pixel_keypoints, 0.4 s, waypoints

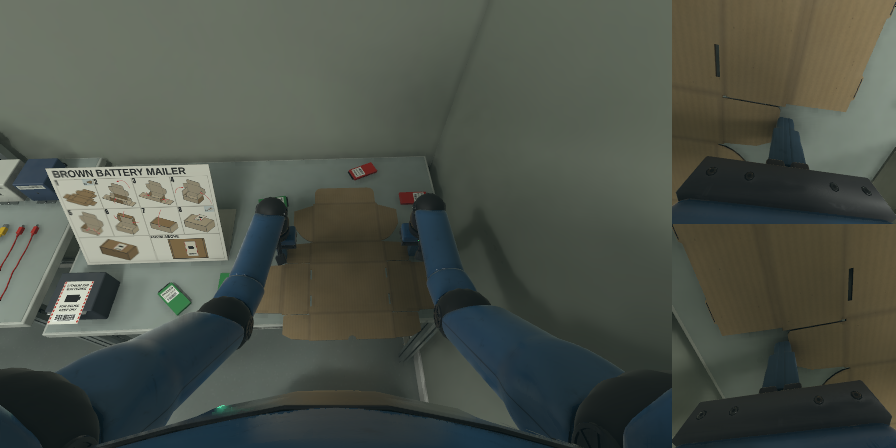R 232 81 999, 0 54 84, -100 3 -1, 0. L -160 91 993, 0 54 84, -100 2 -2, 0. Base. Head 0 57. Camera 898, 0 -54 -84

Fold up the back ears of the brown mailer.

R581504487576535488570535488 L442510487445540489451540488 B500500501 E500500
